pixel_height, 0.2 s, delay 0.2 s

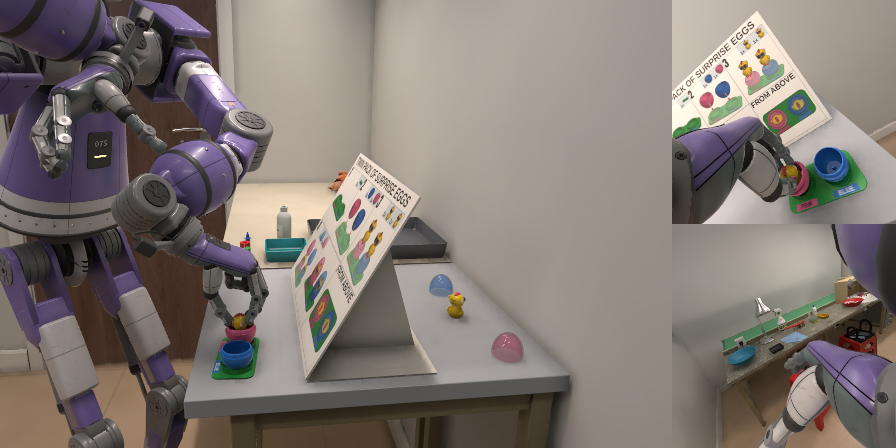R -259 79 592, 58 67 -46, -63 0 -78, 96, tips 15 -12 123, 21 106 124, 4 106 125, -13 107 122. L -145 352 722, 10 99 6, -97 12 -23, 16, tips 15 -30 124, 25 -60 125, 6 -61 126, -10 -43 56. Base. Camera 408, 0 27 96, 100 -1 0

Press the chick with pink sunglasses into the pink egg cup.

R111148329 L239317051500500500486t500499500i499500500m500500499r500500500
